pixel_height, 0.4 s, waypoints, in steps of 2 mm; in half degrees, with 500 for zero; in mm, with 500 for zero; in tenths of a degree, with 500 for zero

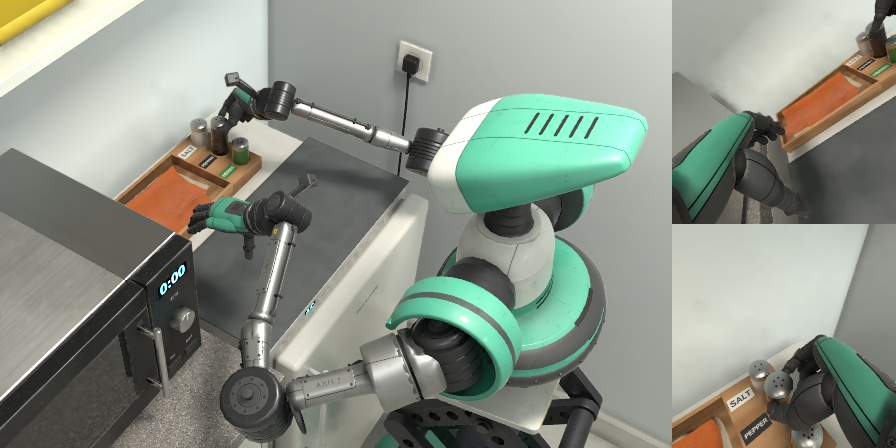R -189 1253 1497, -60 80 -4, -6 0 100, 20, tips 15 21 124, 15 67 125, 7 45 62, -10 42 56, -22 42 51. L -142 1205 1115, -20 97 13, 83 24 -51, 92, tips 15 7 125, 21 -100 125, 4 -100 125, -13 -101 122, -27 -99 105. Base. Camera 2211, 4 72 69, 100 -5 0

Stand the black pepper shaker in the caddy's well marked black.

R220127474500500500485t501515497i502485496m500500500r500500500l501499501 L225236503500500500499t500499500i500500500m500500500r500500500l500499499 B500500500
